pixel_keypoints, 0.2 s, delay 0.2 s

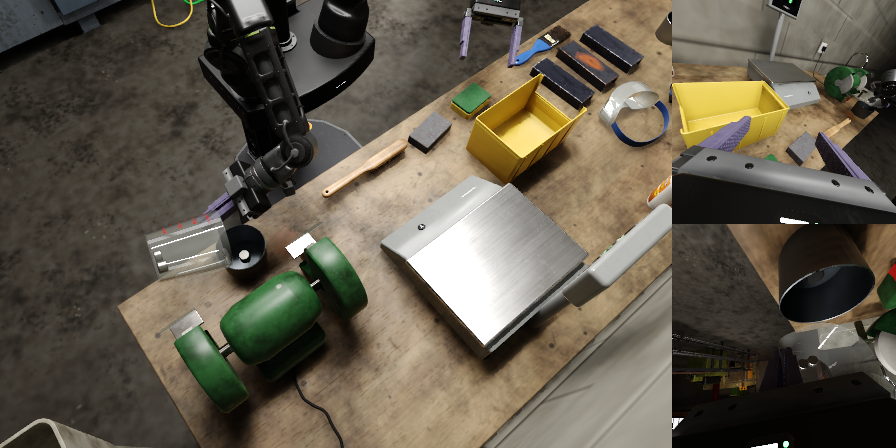R -276 -5 1034, -78 55 30, 46 83 -32, 5. L 370 -406 1186, -14 99 -3, -99 -14 -6, 110. Camera 1044, 0 -46 -89

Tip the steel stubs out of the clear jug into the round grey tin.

R416448509370489500373499502 L656180500624244500675257500
